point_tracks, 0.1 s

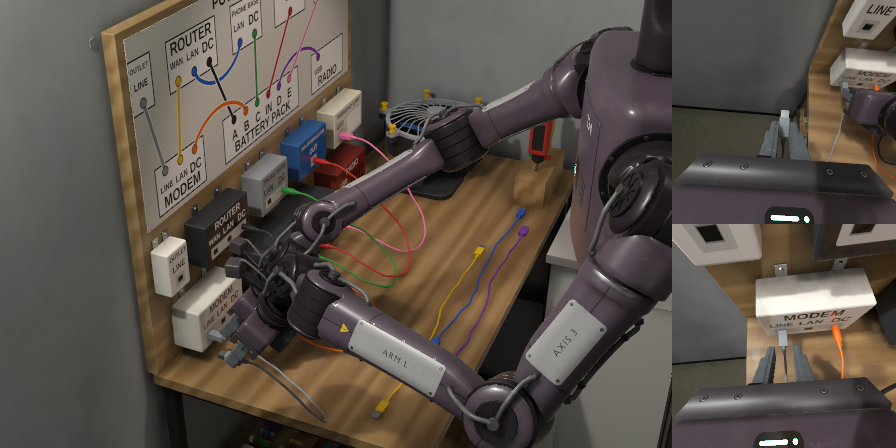R -182 179 1676, -55 56 62, 43 -45 78, 24. L -151 200 1461, -51 59 62, 42 -46 78, 14. Base. Camera 1085, -1 -86 -50
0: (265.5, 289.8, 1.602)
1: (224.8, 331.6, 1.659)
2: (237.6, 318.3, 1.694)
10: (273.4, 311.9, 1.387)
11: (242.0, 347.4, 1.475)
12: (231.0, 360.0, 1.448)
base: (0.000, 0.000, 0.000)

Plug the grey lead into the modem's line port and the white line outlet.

0: (285.9, 285.8, 1.577)
1: (244.1, 328.4, 1.635)
2: (256.7, 314.9, 1.669)
10: (273.6, 311.9, 1.387)
11: (240.0, 349.9, 1.469)
12: (233.5, 357.4, 1.454)
